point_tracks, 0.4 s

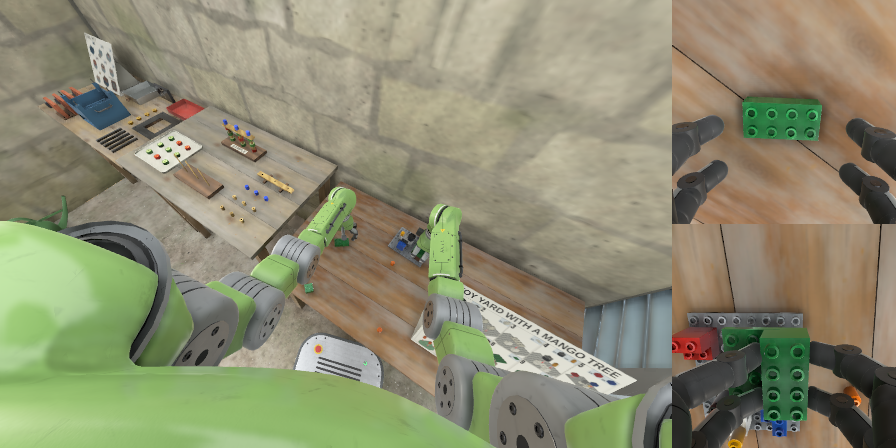R 340 111 894, 4 51 86, -61 70 -38, 25, tips 18 -19 144, 18 22 144, -18 21 144, -18 -20 144. L 22 51 977, 0 53 85, -100 6 -4, 86, tips 19 51 147, 18 -51 147, -18 -50 147, -18 51 147. Base. Camera 898, 0 -54 -84
0: (430.1, 237.2, 0.791)
1: (422.8, 246.7, 0.903)
2: (417.7, 255.0, 0.885)
3: (0.018, -0.019, 0.144)
4: (0.018, 0.022, 0.144)
5: (-0.018, 0.021, 0.144)
6: (-0.018, -0.020, 0.144)
10: (340.5, 219.6, 0.876)
11: (327.9, 235.4, 0.975)
12: (352.0, 233.8, 0.979)
13: (0.019, 0.051, 0.147)
14: (0.018, -0.051, 0.147)
15: (-0.018, -0.050, 0.147)
16: (-0.018, 0.051, 0.147)
base: (0.000, 0.000, 0.000)

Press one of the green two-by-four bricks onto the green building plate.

0: (431.1, 235.6, 0.789)
1: (422.3, 247.7, 0.897)
2: (418.9, 253.1, 0.884)
3: (0.018, 0.006, 0.133)
4: (0.018, -0.017, 0.126)
5: (-0.018, -0.016, 0.126)
6: (-0.018, 0.016, 0.126)
10: (341.3, 219.0, 0.882)
11: (328.5, 234.9, 0.981)
12: (352.6, 233.3, 0.985)
13: (0.019, 0.052, 0.147)
15: (-0.018, -0.051, 0.147)
